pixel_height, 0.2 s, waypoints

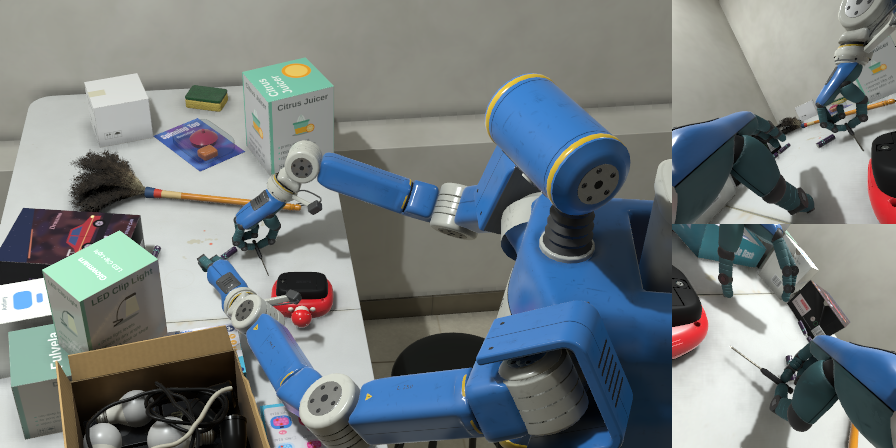R -165 1343 1687, -4 100 5, -96 -2 -29, 0, tips 17 35 106, 19 54 108, 7 44 67. L -211 1313 1537, -14 76 64, 60 58 -55, 85, tips 15 3 124, 21 -97 125, 4 -97 125. Base. Camera 1363, 0 60 80, 100 0 0

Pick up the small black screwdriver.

R256237052514495509501t501503499i501498499m500500499 L224284050500500500501t500500500i500500500m500500500 B500500500
